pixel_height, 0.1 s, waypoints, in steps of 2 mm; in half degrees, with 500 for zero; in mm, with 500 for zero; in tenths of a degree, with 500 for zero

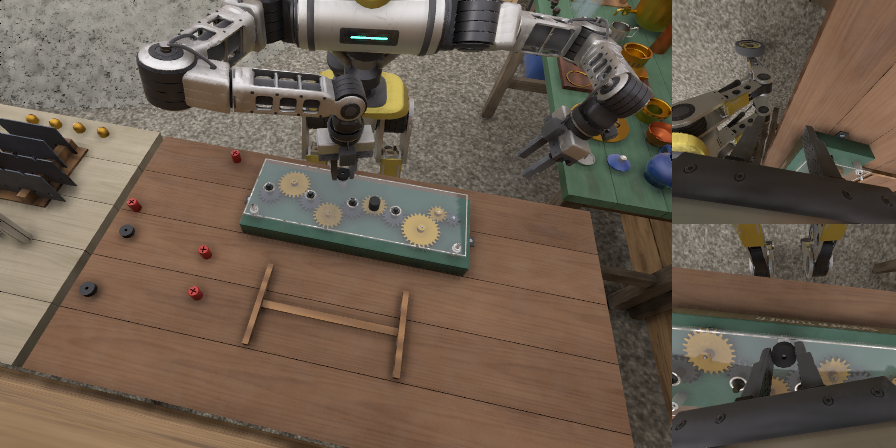R 31 634 512, 0 100 1, 99 0 12, 28. L 444 611 532, -37 93 4, -13 0 -99, 48. Base. Camera 1559, 2 86 51, 100 -2 0

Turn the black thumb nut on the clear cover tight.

R342172463500524500472 L526162474500498500500 B499500500
